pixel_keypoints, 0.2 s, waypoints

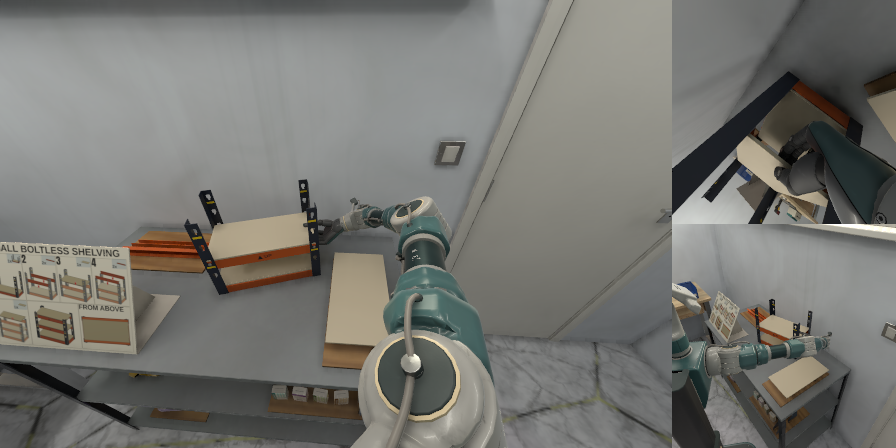R -110 11 827, -97 -14 -20, -24 71 67, 1, tips 15 39 123, 20 55 124, 4 54 125, -13 51 122, -27 58 109. Base. Head -58 36. Camera 665, 0 -80 -60

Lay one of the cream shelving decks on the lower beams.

R501508502470501506469504498t499524489i500493497m501487492r501498499l500500500 B500500500 E500500
